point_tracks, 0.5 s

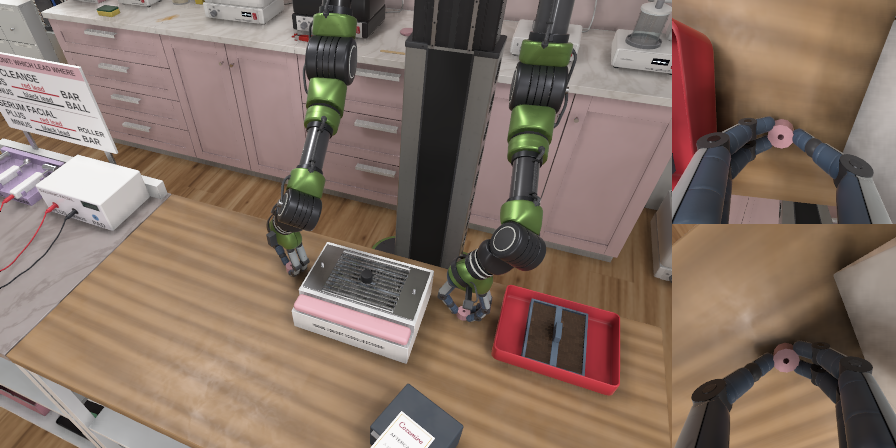R -112 101 1164, 5 73 68, 68 48 -56, 18, tips 0 -18 143, 12 18 146, -12 17 145. L 279 190 1042, 5 73 68, -94 -20 28, 18, tips 0 17 144, 12 -18 146, -12 -19 146. Base. Camera 887, -5 -73 -69
0: (283.6, 228.8, 1.082)
1: (284.7, 259.9, 1.175)
2: (294.4, 268.1, 1.153)
3: (0.000, -0.018, 0.143)
4: (0.012, 0.018, 0.146)
5: (-0.012, 0.017, 0.145)
10: (469.4, 273.6, 0.960)
11: (452.9, 307.1, 1.048)
12: (470.3, 311.4, 1.037)
13: (0.000, 0.017, 0.144)
14: (0.012, -0.018, 0.146)
15: (-0.012, -0.019, 0.146)
base: (0.000, 0.000, 0.000)

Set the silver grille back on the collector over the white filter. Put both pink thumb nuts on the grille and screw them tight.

0: (281.9, 217.3, 1.059)
1: (285.0, 251.5, 1.147)
2: (291.1, 256.6, 1.134)
3: (0.000, -0.009, 0.141)
4: (0.012, 0.009, 0.144)
5: (-0.012, 0.009, 0.144)
10: (472.1, 262.0, 0.936)
11: (458.5, 298.1, 1.022)
12: (469.3, 300.7, 1.015)
13: (0.000, 0.000, 0.137)
14: (0.012, -0.003, 0.141)
15: (-0.012, -0.003, 0.141)
